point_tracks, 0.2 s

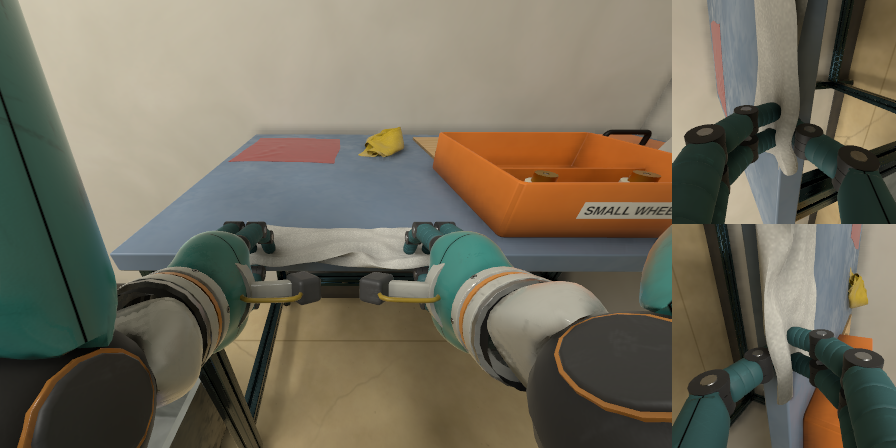R 103 41 302, 2 -9 100, 0 -100 -9, 0, tips 0 -6 146, 12 10 148, -12 10 148. L -94 41 302, 0 -9 100, 1 100 9, 0, tips 0 6 146, 12 -10 149, -12 -10 148. Base. Head 0 32. Camera 200, 0 -85 -53
0: (472.2, 294.1, 0.183)
1: (419.4, 265.0, 0.303)
2: (420.0, 248.9, 0.301)
3: (0.000, -0.006, 0.146)
4: (0.012, 0.010, 0.148)
5: (-0.012, 0.010, 0.148)
10: (206.3, 294.2, 0.182)
11: (257.6, 264.8, 0.303)
12: (256.9, 248.6, 0.301)
13: (0.000, 0.006, 0.146)
14: (0.012, -0.010, 0.149)
15: (-0.012, -0.010, 0.148)
base: (0.000, 0.000, 0.000)
head: (-0.001, 0.560)

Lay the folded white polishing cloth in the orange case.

0: (469.7, 293.1, 0.186)
1: (418.7, 264.8, 0.307)
2: (419.2, 248.8, 0.305)
3: (0.000, 0.012, 0.137)
4: (0.012, -0.007, 0.140)
5: (-0.012, -0.007, 0.140)
10: (206.8, 295.6, 0.184)
11: (257.7, 266.5, 0.304)
12: (257.1, 250.3, 0.302)
13: (0.000, -0.012, 0.137)
14: (0.012, 0.008, 0.140)
15: (-0.012, 0.007, 0.141)
head: (0.001, 0.560)
